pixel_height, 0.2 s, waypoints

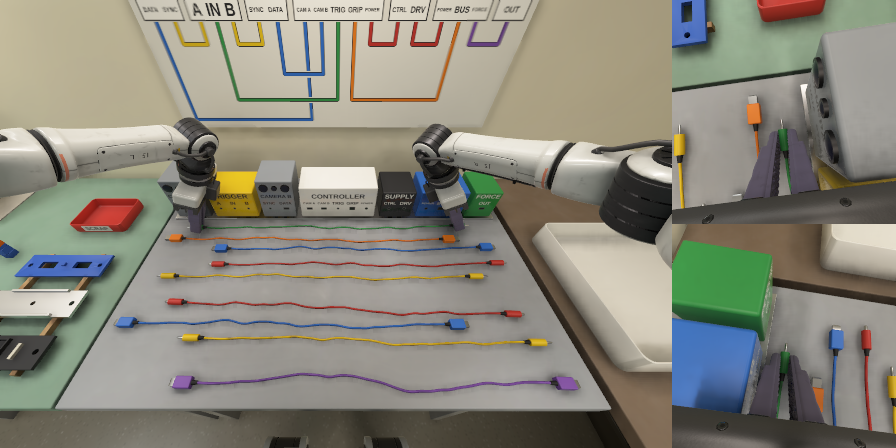R 317 481 437, 50 87 0, 1 0 -100, 11. L -359 482 431, -37 93 0, -1 0 100, 11. Base. Head 0 48. Camera 497, 0 74 67, 100 0 0

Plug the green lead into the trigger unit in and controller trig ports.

R457222016500500500489 L196224016500500500489 B500500500 E500500
